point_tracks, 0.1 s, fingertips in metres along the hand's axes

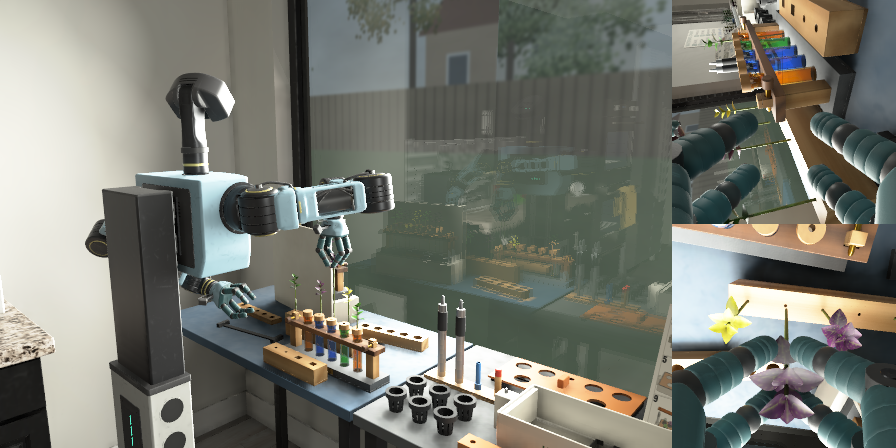R -6 113 1605, 2 98 18, -82 -9 57, 6, tips 19 -11 130, 19 11 130, -19 10 130, -19 -10 130. L -277 255 1670, 87 30 -40, -16 92 36, 30, tips 19 23 131, 19 -23 131, -19 -23 131, -19 23 131. Base. Camera 673, -2 -98 -18
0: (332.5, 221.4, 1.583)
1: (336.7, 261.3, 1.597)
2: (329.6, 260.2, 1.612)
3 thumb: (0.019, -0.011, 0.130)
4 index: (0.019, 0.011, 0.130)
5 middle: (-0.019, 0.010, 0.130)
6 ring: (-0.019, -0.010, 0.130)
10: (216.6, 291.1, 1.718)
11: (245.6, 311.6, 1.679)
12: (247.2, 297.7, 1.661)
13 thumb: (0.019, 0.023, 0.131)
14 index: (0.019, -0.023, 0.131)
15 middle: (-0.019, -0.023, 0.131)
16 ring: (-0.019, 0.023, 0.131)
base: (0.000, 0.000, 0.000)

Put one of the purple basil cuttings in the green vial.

0: (333.2, 215.1, 1.564)
1: (336.9, 255.2, 1.582)
2: (330.7, 254.7, 1.590)
3 thumb: (0.019, -0.005, 0.128)
4 index: (0.019, 0.002, 0.126)
5 middle: (-0.019, -0.001, 0.125)
6 ring: (-0.019, 0.001, 0.125)
10: (216.6, 291.0, 1.718)
11: (245.6, 311.6, 1.679)
12: (247.2, 297.7, 1.661)
15 middle: (-0.019, -0.024, 0.131)
